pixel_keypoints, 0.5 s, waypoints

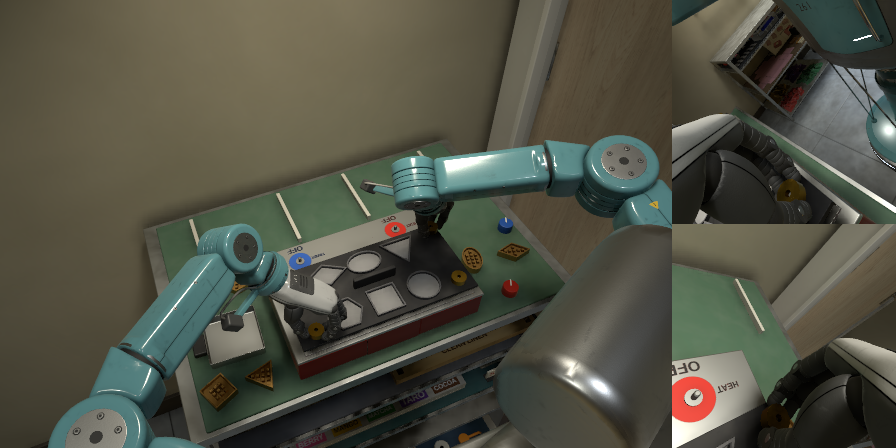R 178 5 1009, 4 68 73, 62 -59 52, 18, tips 15 30 124, 24 63 125, 6 63 125. L -33 171 864, 3 68 74, -100 7 -3, 17, tips 17 -31 124, 24 -63 125, 6 -64 125. Base. Camera 1683, -3 -68 -73

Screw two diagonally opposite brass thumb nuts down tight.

R599431500590506505597497495t501519494i499492497m500490496 L474590501472655502486657499t495482494i499507498m500510496 B500500500
